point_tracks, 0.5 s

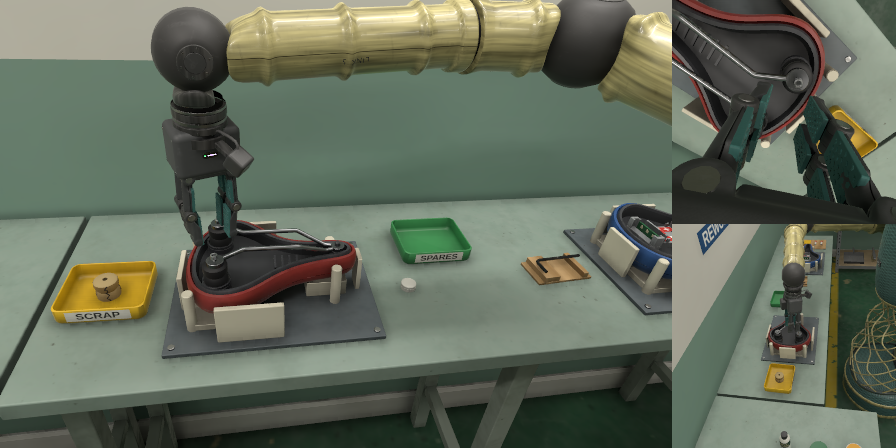R -176 -4 632, -9 80 59, -85 25 -47, 34. Camera 511, 5 -83 -56
0: (201.4, 142.1, 0.561)
1: (227.3, 215.5, 0.645)
2: (189.4, 225.2, 0.620)

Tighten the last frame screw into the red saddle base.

0: (196.8, 146.8, 0.547)
1: (210.4, 218.1, 0.636)
2: (192.1, 239.4, 0.592)
